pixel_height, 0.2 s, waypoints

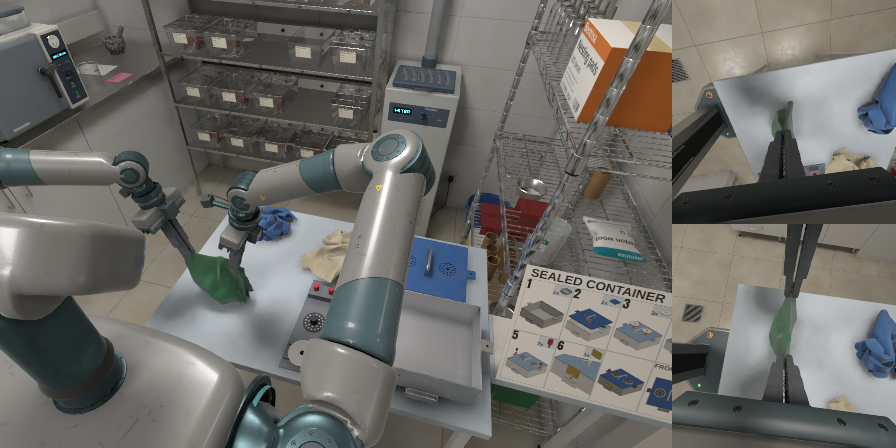R -248 741 657, -28 96 9, 28 0 96, 4. L -381 742 693, 29 95 -8, 29 0 96, 4. Base. Camera 912, 1 68 74, 100 -2 0

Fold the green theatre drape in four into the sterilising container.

R233252208501504500501 L184242207499504501500 B500500500
